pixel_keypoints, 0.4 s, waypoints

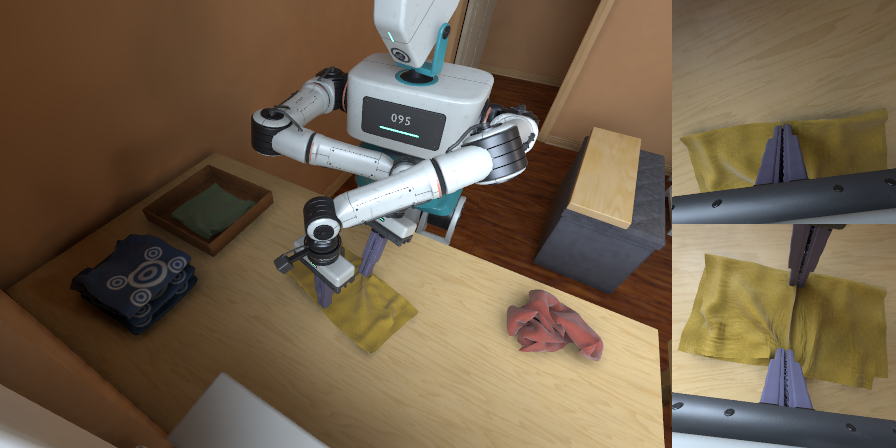R 73 110 839, -27 84 48, -69 -52 51, 2. L -25 172 777, 0 70 71, -69 -52 50, 2. Base. Camera 690, 0 -70 -71

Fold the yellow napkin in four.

R545503495531567499526562494 L487564500486609498490616502 B500500500
